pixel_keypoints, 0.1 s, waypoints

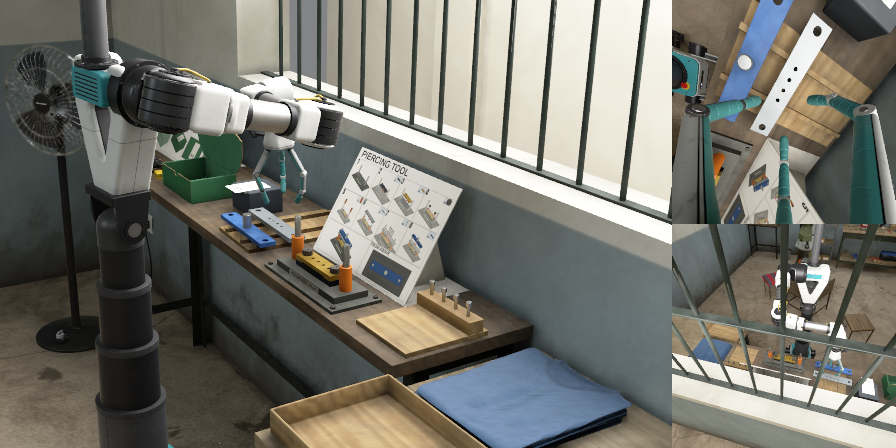R -145 -75 2553, 3 90 44, 87 -24 44, 79, tips 0 -46 199, 40 23 199, -40 23 199. Base. Camera 916, 1 -94 -34

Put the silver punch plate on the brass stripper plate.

R441412518426479515460467517t500500500i500500500m499501500 B500500500
